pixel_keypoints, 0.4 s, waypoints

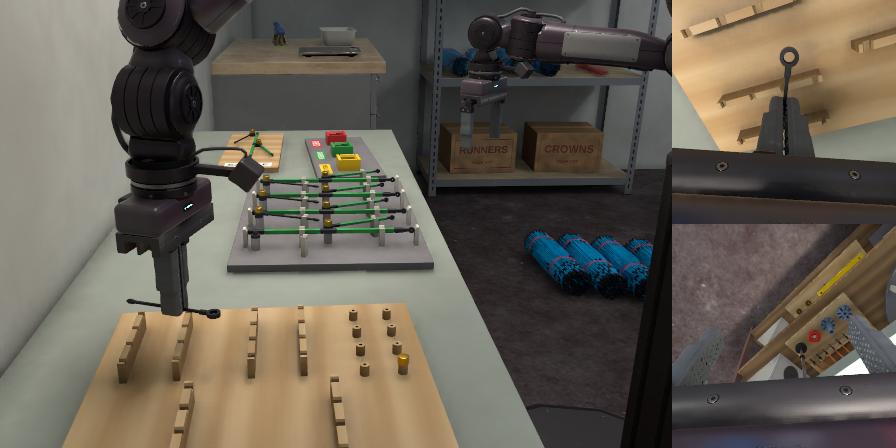R 296 -177 1431, 1 94 35, -63 27 -73, 110. L -168 80 729, 0 94 35, -29 33 -90, 2. Base. Camera 412, 0 -94 -35

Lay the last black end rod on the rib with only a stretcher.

R647281500657361500627379500 L360424578360580582375575567 B500500500
